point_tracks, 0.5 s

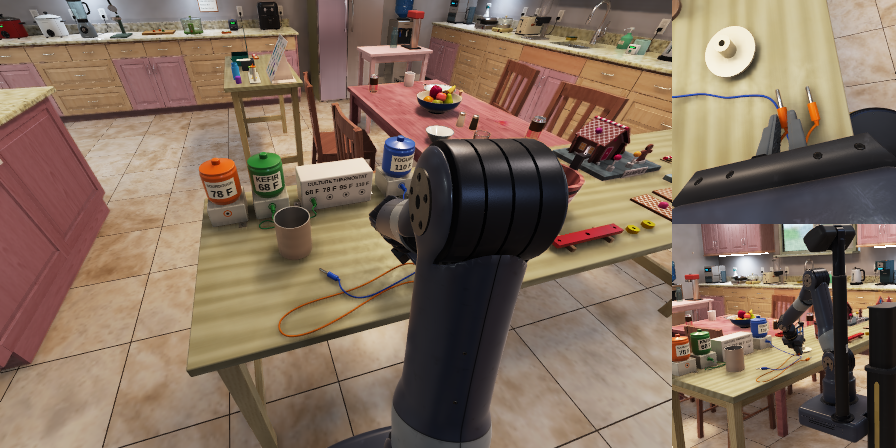R 223 95 735, 51 49 71, 40 59 -70, 13. Base. Head -14 40. Camera 588, 0 -77 -64
0: (407.3, 239.4, 0.650)
1: (419.4, 256.2, 0.746)
2: (427.3, 265.0, 0.723)
base: (0.000, 0.000, 0.000)
head: (-0.246, 0.694)

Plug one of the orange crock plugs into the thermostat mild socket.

0: (395.5, 226.4, 0.663)
1: (402.5, 241.1, 0.770)
2: (411.4, 246.9, 0.753)
head: (-0.249, 0.694)
